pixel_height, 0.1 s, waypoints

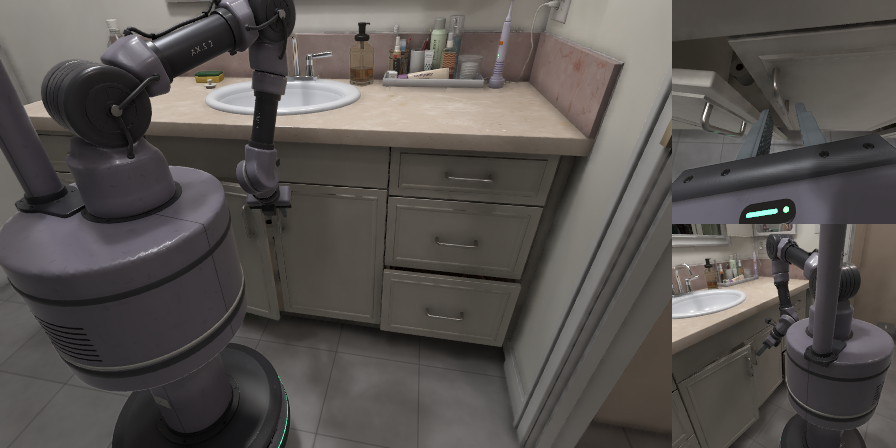R -188 553 920, -1 77 64, 100 0 1, 33. Camera 1043, -2 55 84, 100 3 0

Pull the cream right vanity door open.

R278215471500500500500
